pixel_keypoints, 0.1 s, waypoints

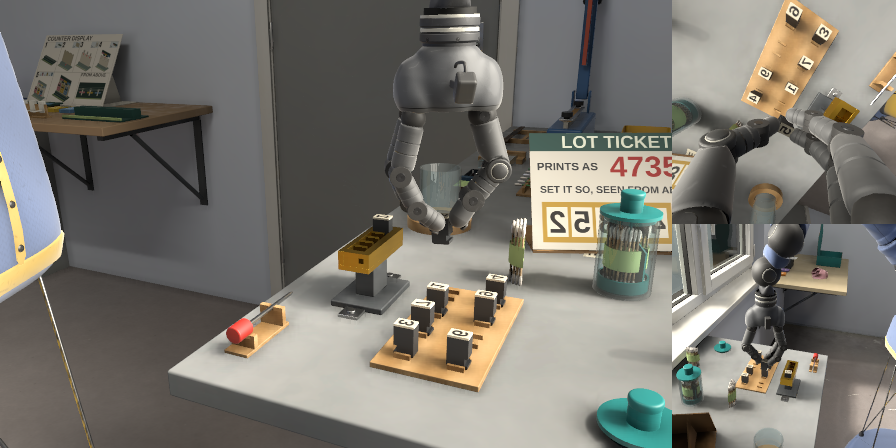R 119 -14 693, 3 95 31, -100 2 3, 9, tips 0 -17 176, 15 11 176, -15 18 178. Camera 311, -2 -95 -31

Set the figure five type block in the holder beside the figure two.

R592291503599456503580455503t500505498i500499500m500492497
